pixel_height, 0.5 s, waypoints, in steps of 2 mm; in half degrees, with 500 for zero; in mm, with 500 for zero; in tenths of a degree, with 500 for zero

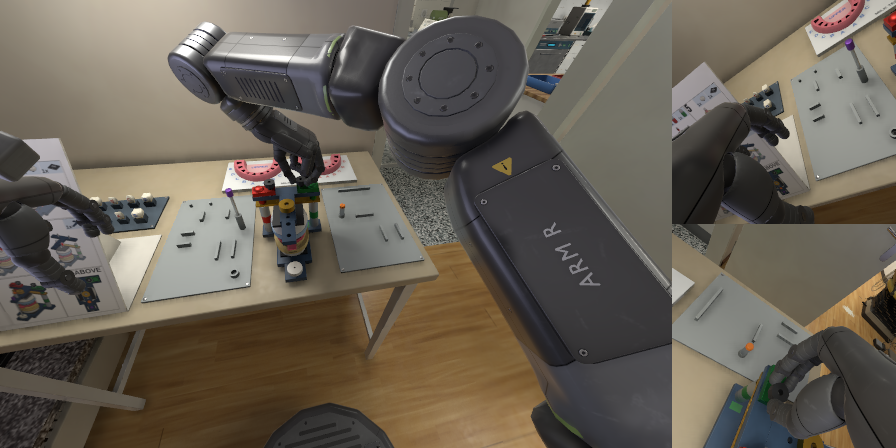R -64 271 389, 0 100 0, 99 0 13, 13, tips 15 33 124, 24 60 126, 6 61 125, -10 42 56, -22 41 51. L -303 238 167, 0 100 1, 36 1 -93, 74, tips 15 -2 124, 24 -91 126, 7 -92 125, -10 -40 66, -21 -39 59. Base. Camera 1250, 3 72 69, 100 -4 0

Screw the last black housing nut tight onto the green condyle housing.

R299177490500453501506t500496500i500504500m500503500r500500500l500500500 L084252506500500500501t500500500i500500500m500500500r500500500l500500500 B500500500
